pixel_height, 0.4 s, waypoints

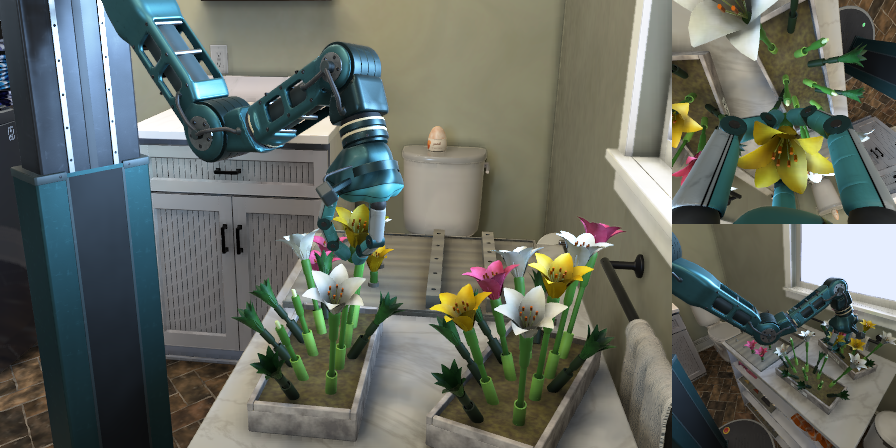R 25 349 925, -10 98 17, -45 -20 87, 7, tips 0 -9 152, 11 6 151, -11 7 152. Base. Camera 585, 0 32 95, 100 0 0

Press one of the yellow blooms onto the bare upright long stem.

R353254231499501498542t500537471i459477457m542475454 B500500500
